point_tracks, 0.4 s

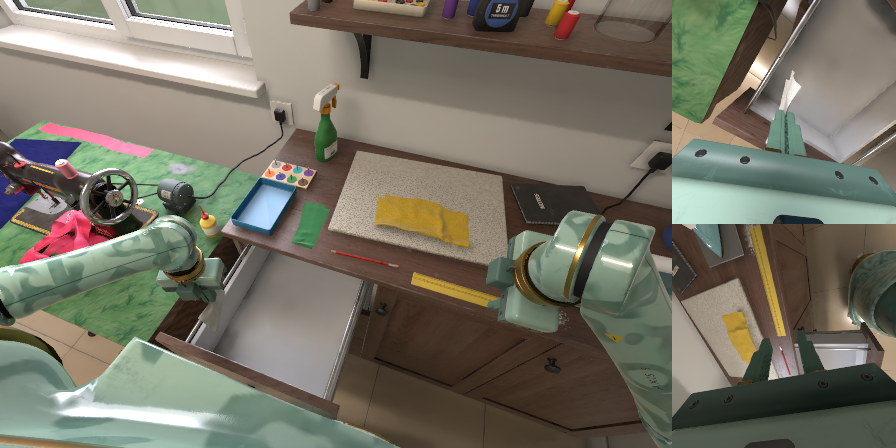R 248 102 460, 11 34 94, -30 91 -29, 35. L -278 158 665, -1 61 79, 100 -4 4, 2. Base. Head 20 52. Camera 1453, 0 -62 -79
0: (540.2, 276.7, 0.348)
1: (501.0, 272.8, 0.468)
2: (495.8, 308.1, 0.452)
10: (187.5, 267.8, 0.570)
11: (213.3, 294.6, 0.665)
12: (203.2, 295.1, 0.664)
base: (0.000, 0.000, 0.000)
head: (0.350, 0.906)

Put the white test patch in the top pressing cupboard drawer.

0: (540.3, 276.8, 0.348)
1: (501.0, 272.9, 0.468)
2: (495.9, 308.2, 0.452)
10: (206.3, 275.7, 0.573)
11: (228.6, 302.1, 0.667)
12: (219.9, 300.7, 0.669)
base: (0.000, 0.000, -0.001)
head: (0.349, 0.906)
